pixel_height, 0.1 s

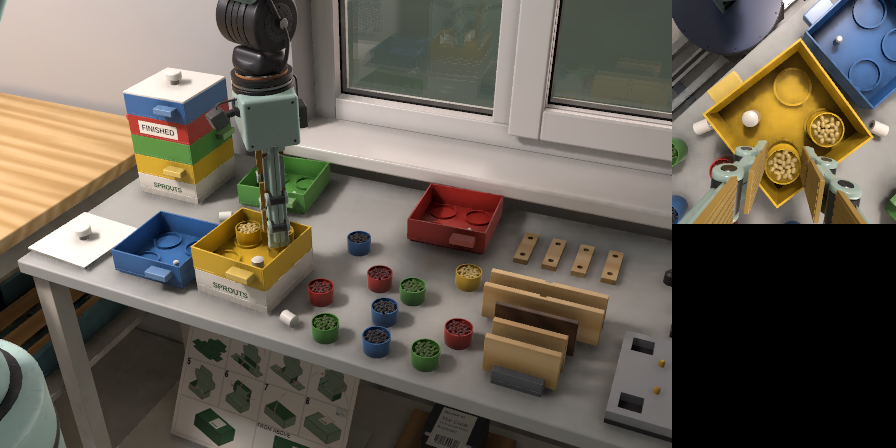R -118 637 1038, 0 100 0, -26 0 97, 40. Base. Camera 739, -2 52 85, 100 3 0

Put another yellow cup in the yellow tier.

R274229093500500500496 B500500500
